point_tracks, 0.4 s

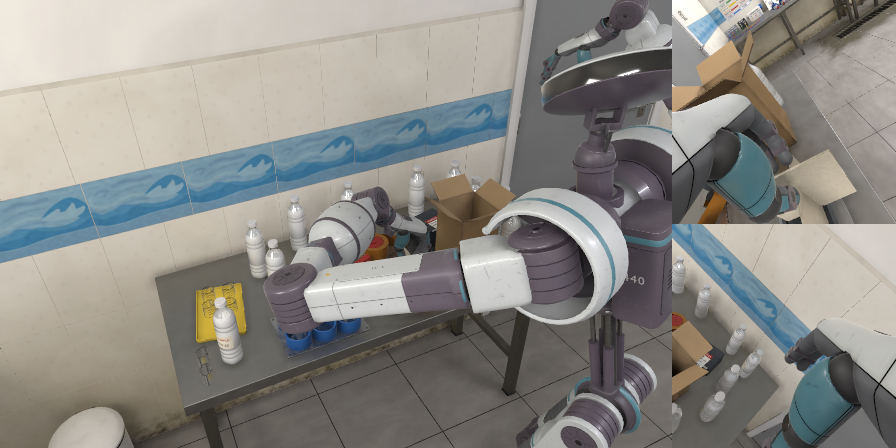R 688 -416 1564, 5 83 56, -67 -38 64, 119, tips 21 -14 152, 30 130 154, 6 130 155. L 230 100 1579, 11 82 56, -90 32 -30, 28, tips 21 -33 153, 30 -82 155, 6 -81 154. Base. Camera 1942, -5 -83 -55
0: (574.0, 42.3, 1.497)
1: (588.8, 88.6, 1.520)
2: (544.4, 78.6, 1.608)
3: (0.021, -0.014, 0.152)
4: (0.030, 0.130, 0.154)
5: (0.006, 0.130, 0.155)
10: (410.6, 223.5, 1.512)
11: (404.7, 258.9, 1.572)
12: (418.3, 253.6, 1.586)
13: (0.021, -0.033, 0.153)
14: (0.030, -0.082, 0.155)
15: (0.006, -0.081, 0.154)
base: (0.000, 0.000, 0.000)

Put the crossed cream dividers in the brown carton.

0: (574.1, 42.2, 1.497)
1: (588.9, 88.5, 1.520)
2: (544.6, 78.5, 1.608)
10: (410.6, 221.4, 1.508)
11: (404.3, 257.2, 1.568)
12: (418.8, 251.5, 1.583)
13: (0.021, -0.032, 0.153)
14: (0.030, -0.083, 0.155)
15: (0.006, -0.083, 0.154)
